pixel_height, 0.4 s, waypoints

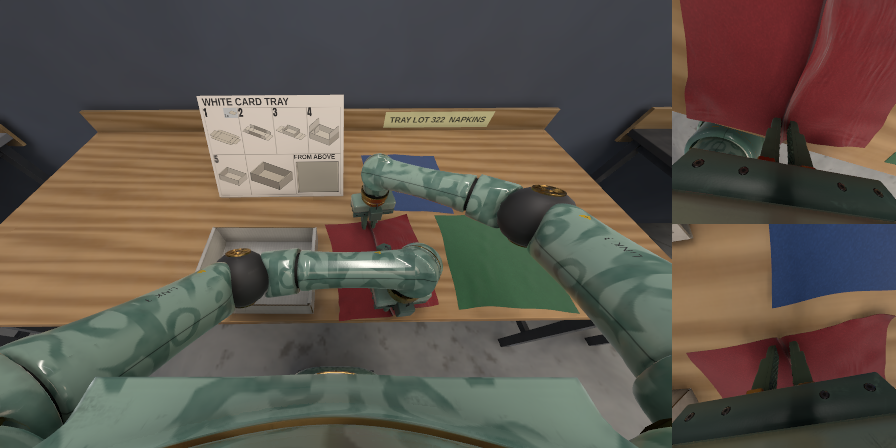R 99 557 399, 0 100 1, 99 -1 13, 17. L 132 557 157, 0 100 0, 99 0 12, 11. Base. Head 0 54. Camera 571, 0 81 58, 100 0 0

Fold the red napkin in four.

R368224011499500500493 L389305011500500500494 B500500500
